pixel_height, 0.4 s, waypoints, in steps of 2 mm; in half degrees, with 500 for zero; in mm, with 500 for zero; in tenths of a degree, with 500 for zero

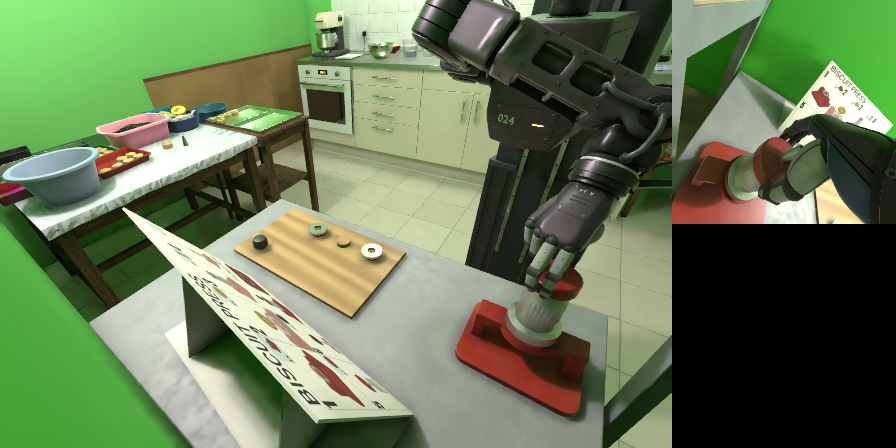R 265 309 289, 0 100 0, -83 0 -55, 58, tips 15 4 105, 21 74 105, 6 75 105, -8 35 47, -18 35 43. Base. Camera 1327, -4 58 81, 100 7 0

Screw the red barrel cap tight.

R553274509500454500510t499495500i499505500m499504500r500499507l501498503 B500500500
